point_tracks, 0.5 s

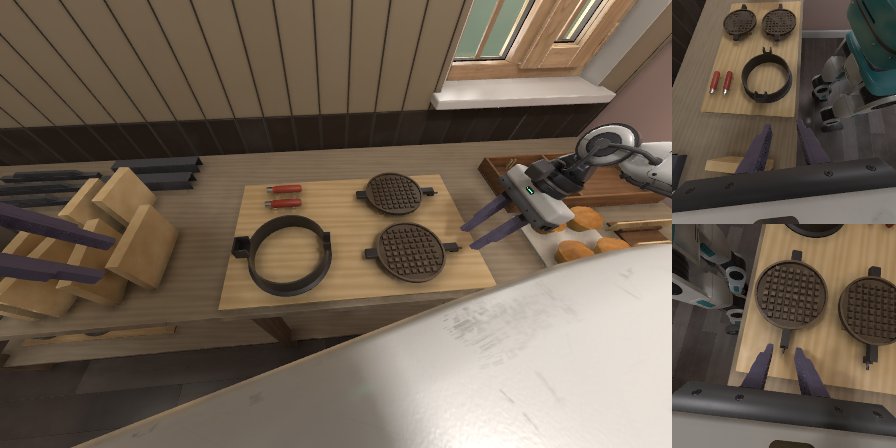R 326 28 535, -38 58 73, -10 -80 59, 40. L -349 50 325, 48 39 78, 29 78 -56, 45. Base. Head -19 54. Camera 535, 0 -59 -81
0: (520.5, 202.7, 0.448)
1: (477.4, 245.7, 0.518)
2: (465.9, 224.7, 0.553)
10: (-58.8, 225.5, 0.231)
11: (87.2, 277.7, 0.307)
12: (101.6, 238.8, 0.344)
base: (0.000, 0.000, 0.000)
head: (-0.330, 0.943)

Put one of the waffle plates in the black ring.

0: (517.1, 205.9, 0.456)
1: (475.1, 247.8, 0.526)
2: (464.0, 226.9, 0.561)
10: (-58.3, 225.8, 0.232)
11: (87.4, 277.9, 0.307)
12: (101.8, 239.0, 0.344)
